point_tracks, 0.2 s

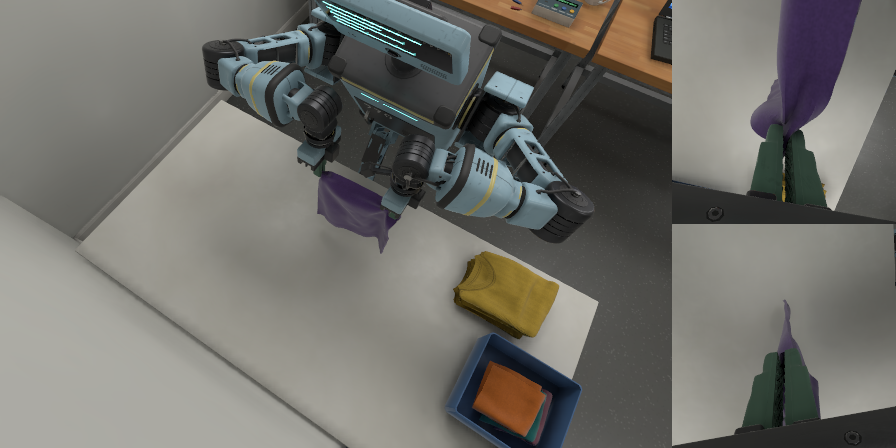R -42 -135 959, -4 47 88, 55 -73 41, 4. L 141 -29 914, -3 45 89, 54 -74 40, 5. Base. Camera 1898, 1 -41 -91
0: (318.6, 136.9, 0.853)
1: (315.6, 172.1, 0.954)
2: (321.1, 165.6, 0.964)
10: (403.9, 183.5, 0.807)
11: (396.7, 207.2, 0.919)
12: (391.7, 214.7, 0.909)
base: (0.000, 0.000, 0.000)

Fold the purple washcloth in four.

0: (318.3, 137.0, 0.853)
1: (315.8, 171.6, 0.955)
2: (320.3, 166.2, 0.963)
10: (403.5, 183.5, 0.807)
11: (395.9, 208.0, 0.918)
12: (391.9, 214.1, 0.910)
base: (-0.003, 0.031, 0.000)
